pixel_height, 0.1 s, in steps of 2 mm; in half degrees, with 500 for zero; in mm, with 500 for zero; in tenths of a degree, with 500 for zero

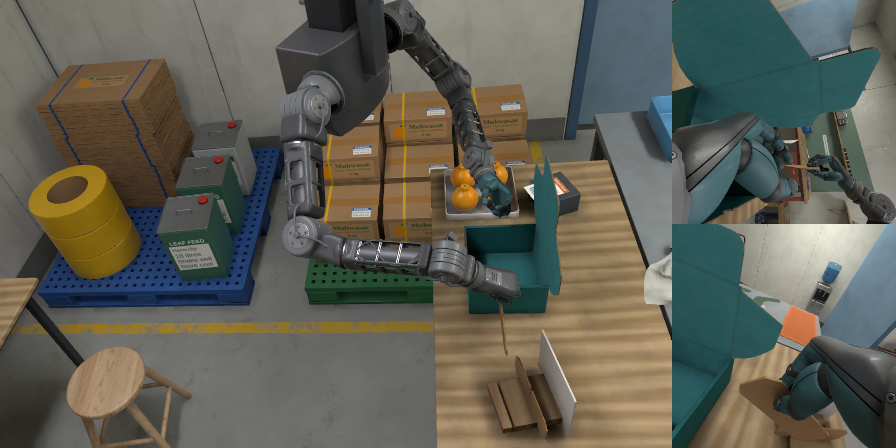R 221 1130 860, 11 97 21, 98 -7 -19, 0, tips 15 37 124, 23 50 126, 7 53 125, -10 41 58. L 256 1131 1165, -46 -24 -85, -76 -38 52, 20, tips 15 -29 125, 23 -64 125, 6 -64 125, -10 -40 66. Base. Camera 2227, -10 69 71, 99 15 0

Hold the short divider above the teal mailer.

R498286554517507497500t502509498i500500499m500498498 L490205548500500500499t500500499i501500500m501500500r500500500 B500500500
